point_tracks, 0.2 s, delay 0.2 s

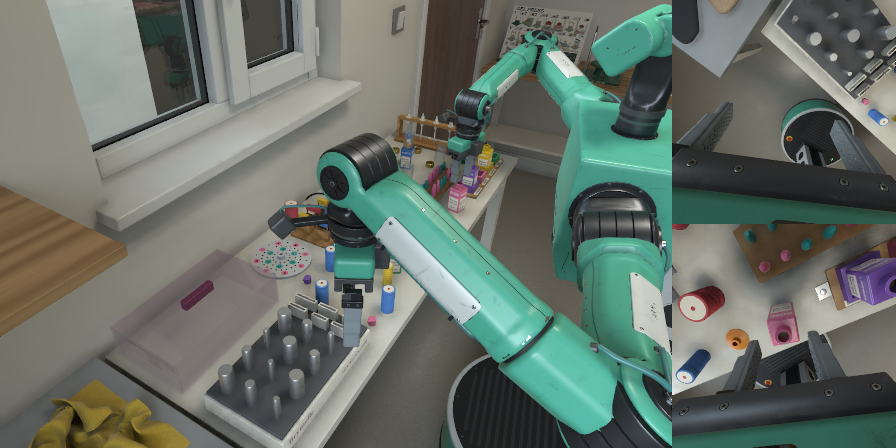R 358 -141 1387, 1 83 56, 73 -39 56, 53. L 22 111 668, -1 83 56, 3 -56 83, 110. Base. Camera 783, 0 -83 -56
0: (466.3, 134.8, 1.319)
1: (452.6, 178.1, 1.367)
2: (467.6, 169.6, 1.407)
10: (353.8, 232.8, 0.600)
11: (350.9, 273.4, 0.722)
12: (350.4, 339.9, 0.614)
base: (0.000, 0.000, 0.000)

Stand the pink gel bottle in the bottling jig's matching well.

0: (463.9, 148.9, 1.343)
1: (450.7, 190.9, 1.391)
2: (465.3, 182.2, 1.432)
10: (353.9, 232.6, 0.601)
11: (351.0, 273.3, 0.722)
12: (350.5, 339.6, 0.614)
